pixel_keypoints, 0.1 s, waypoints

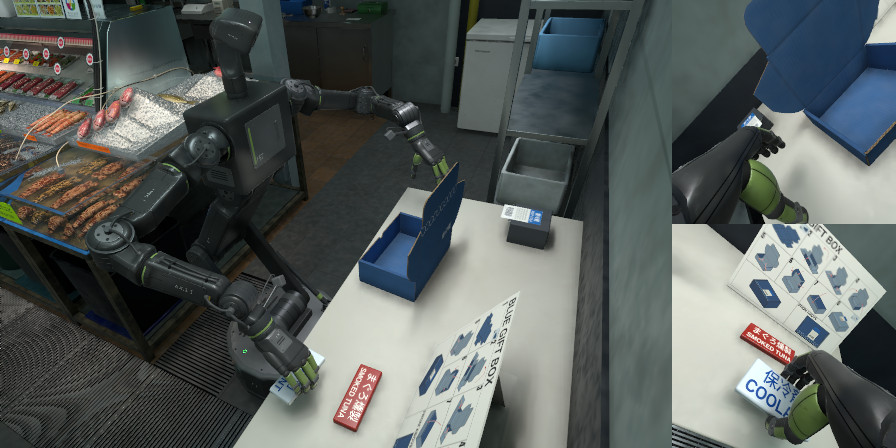R -84 329 908, 8 79 60, 84 27 -46, 54, tips 16 13 124, 21 82 125, 4 82 125, -12 80 122, -27 79 109. L 296 -142 1344, 7 79 61, -70 -40 60, 86, tips 15 4 125, 21 -98 126, 4 -97 125, -13 -98 121, -27 -97 106. Base. Camera 870, -7 -80 -60

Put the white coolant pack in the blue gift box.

R453668498450708495472726503t500512499i500493500m500498499r500497500l500500500 L591385500575425502603443498t500500500i500500500m500499500r500500500l499498499 B500500500
